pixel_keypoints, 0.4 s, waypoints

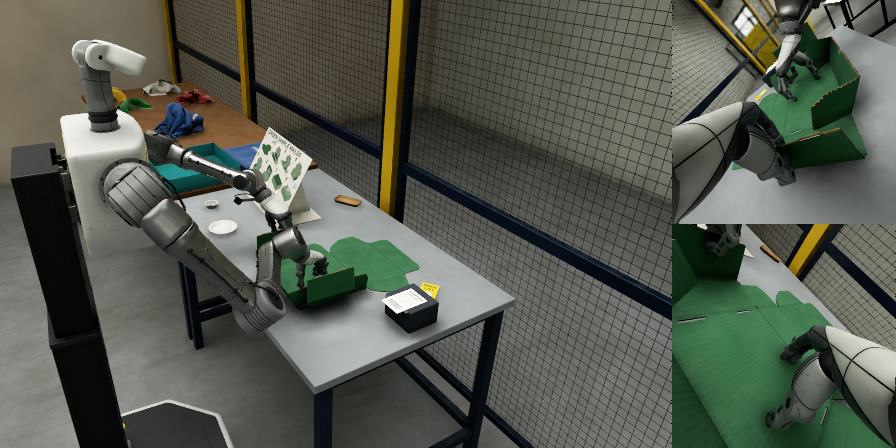R -83 188 1845, 0 88 48, 62 -38 69, 81, tips 10 1 133, 26 97 136, 6 99 135, -11 44 66. L -194 47 2012, 16 88 44, -78 -15 60, 0, tips 18 -39 120, 20 -57 119, 7 -47 72, -11 -44 64. Base. Camera 1063, 2 -88 -48

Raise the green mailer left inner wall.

R473544502465599506482581500t500505501i500501500m500498501r500500500 L449479492446520497450525497t502481494i502513495m500499497r500498497 B500501500
